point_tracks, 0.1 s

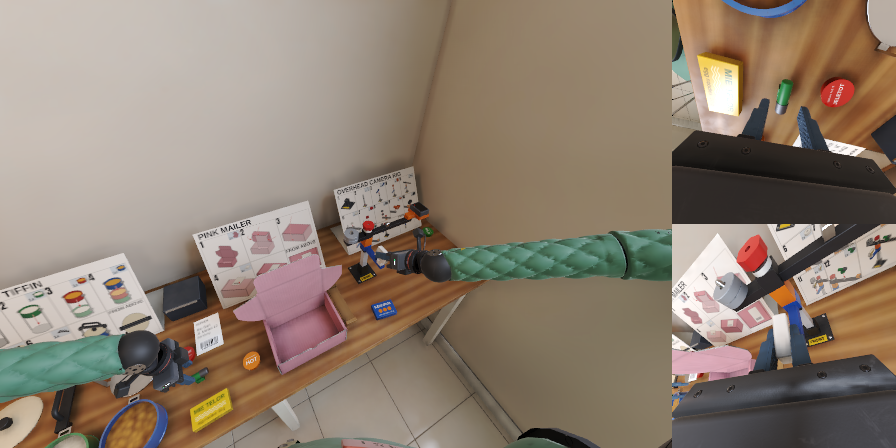R 156 104 832, -57 -4 82, 82 -4 57, 17. L -422 423 698, 12 67 74, -52 -59 61, 40. Base. Camera 863, 0 -72 -69
0: (409.9, 259.4, 0.733)
1: (376.9, 254.2, 0.821)
2: (384.6, 252.9, 0.842)
10: (160.0, 360.6, 0.610)
11: (185.6, 361.2, 0.717)
12: (188.8, 381.6, 0.680)
base: (0.000, 0.000, 0.000)

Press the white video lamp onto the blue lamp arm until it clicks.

0: (410.1, 259.5, 0.733)
1: (378.8, 253.8, 0.825)
2: (383.0, 253.1, 0.837)
10: (160.1, 360.7, 0.610)
11: (185.6, 361.3, 0.717)
12: (188.8, 381.7, 0.680)
